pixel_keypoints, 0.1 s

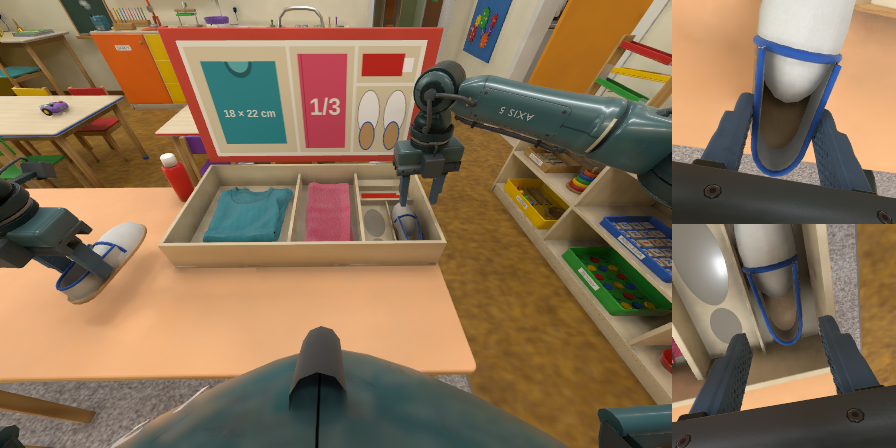R 171 -53 507, 8 73 68, 100 -7 -4, 51. L -403 72 391, 1 65 76, 100 2 -3, 43. Base. Head -3 45. Camera 450, 0 -71 -71

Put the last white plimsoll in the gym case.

R596376486566460489602457490 L179483488272560491238559491 B500500500 E501500
